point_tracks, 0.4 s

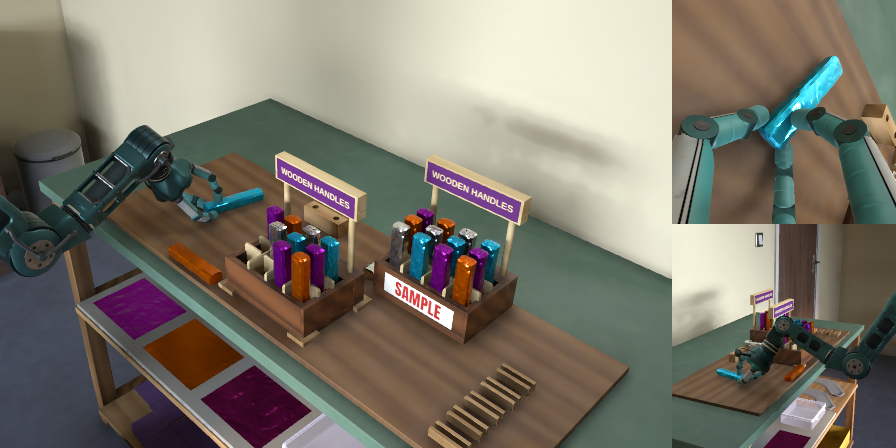R -263 -43 1518, 58 41 71, 77 1 -64, 29, tips 0 -25 153, 14 8 154, -23 13 153. Base. Camera 834, 2 -84 -55
0: (167.0, 176.1, 1.433)
1: (201.8, 202.3, 1.533)
2: (217.3, 202.1, 1.502)
3: (0.000, -0.025, 0.153)
4: (0.014, 0.008, 0.154)
5: (-0.023, 0.013, 0.153)
base: (0.000, 0.000, 0.000)

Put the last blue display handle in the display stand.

0: (167.0, 175.0, 1.432)
1: (204.9, 201.4, 1.526)
2: (214.1, 201.3, 1.507)
3: (0.000, -0.010, 0.147)
4: (-0.001, 0.000, 0.145)
5: (-0.005, 0.003, 0.144)
